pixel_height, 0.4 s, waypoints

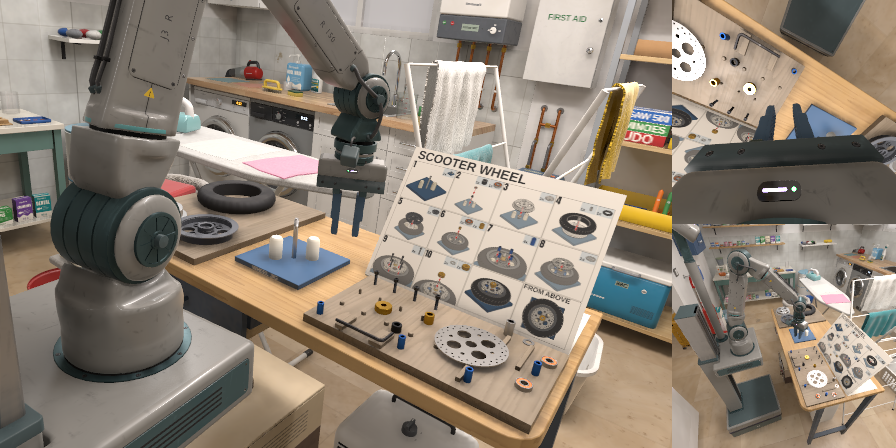R 47 311 815, -1 100 0, -100 -1 5, 25. Base. Camera 482, 4 35 94, 99 -10 0

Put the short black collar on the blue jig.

R405296086500477500500 B500500500
